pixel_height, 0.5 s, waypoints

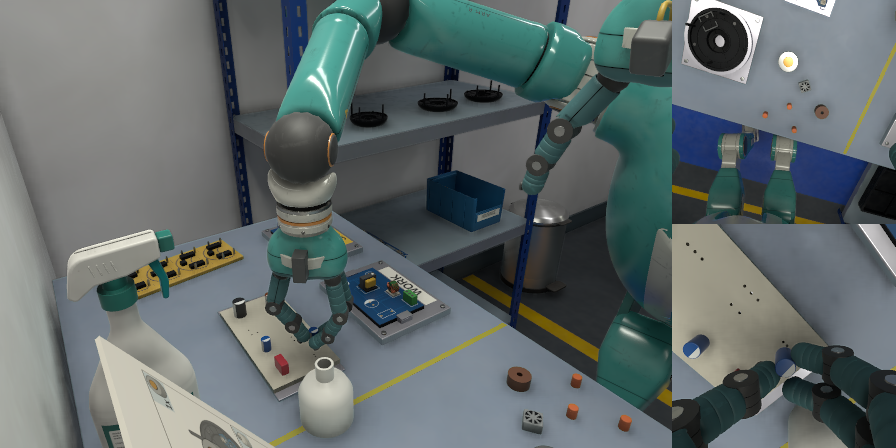R -42 384 477, -1 100 0, 99 1 -13, 3, tips 0 -11 145, 12 12 147, -12 6 146. L 219 154 338, 0 100 0, -73 0 68, 126, tips 0 75 145, 12 -74 147, -12 -74 147. Camera 435, -1 44 90, 100 3 0

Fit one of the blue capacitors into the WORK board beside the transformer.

R326294064500431499497t500503499i500495498m500501500 L631199282
